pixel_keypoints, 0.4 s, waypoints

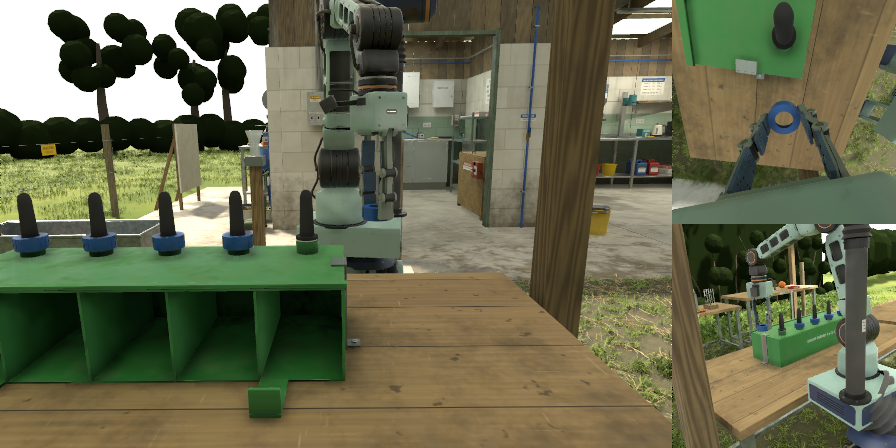R 71 -35 761, 2 98 21, -38 -19 91, 49. Base. Camera 350, -1 -98 -21

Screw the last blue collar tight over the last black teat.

R485302464502415490470413443 B500500500
